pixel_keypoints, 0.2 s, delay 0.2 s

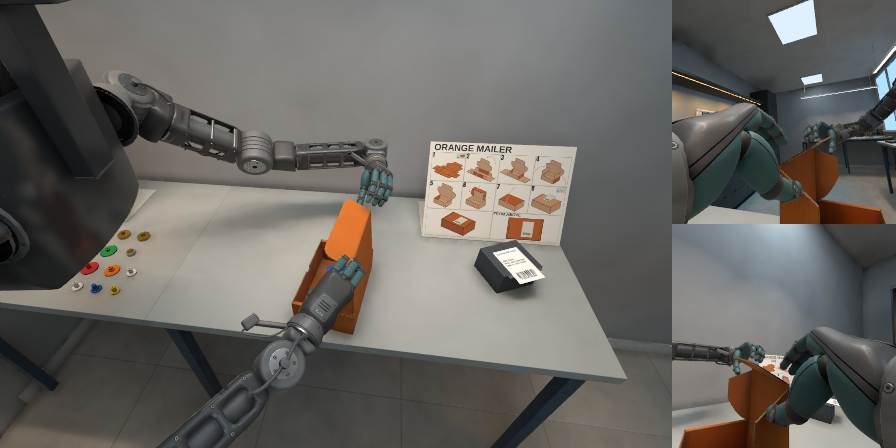R 0 103 681, 19 -16 97, 62 -75 -25, 54, tips 15 12 124, 21 81 125, 4 81 126, -12 82 122. L 75 -57 855, -33 91 -26, -33 15 93, 54, tips 15 -12 124, 21 -81 125, 4 -82 125, -12 -82 121. Base. Camera 1607, -2 -75 -66

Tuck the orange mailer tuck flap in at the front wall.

R486605500487593501510550500t500500500i500500500m500500500r500500500 L542404498522470503534460494t500500500i500500500m500500500r500500500 B500500500
